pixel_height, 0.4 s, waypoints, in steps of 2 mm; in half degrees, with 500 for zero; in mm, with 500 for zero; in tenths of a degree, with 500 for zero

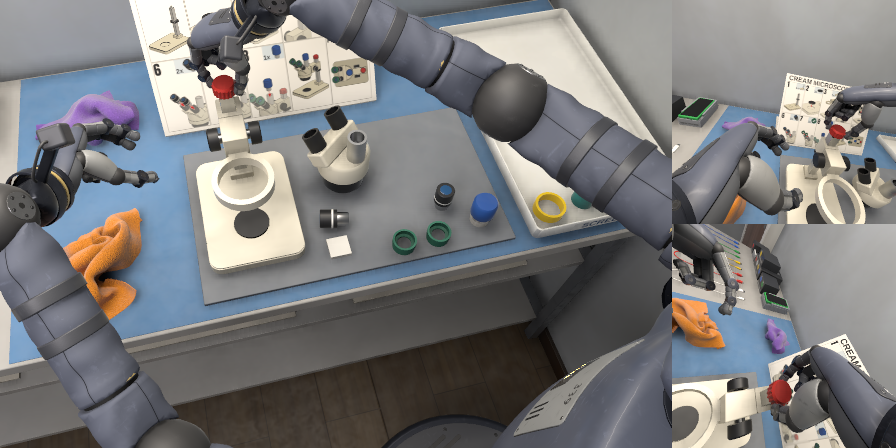R -154 628 618, 0 100 0, -92 0 40, 17, tips 12 25 124, 17 69 125, 7 45 69, -10 42 62, -22 41 55. L -254 624 477, 63 67 39, 53 0 -85, 56, tips 15 -12 124, 24 -82 125, 7 -82 125, -10 -40 66, -21 -39 59. Base. Camera 1671, 2 86 52, 100 -2 0

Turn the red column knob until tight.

R223084522500501501507t499496500i501505500m500500499r500500499l500500500 L137157523500500500500t500500500i500500500m500500500r500500500l500500500 B500500501
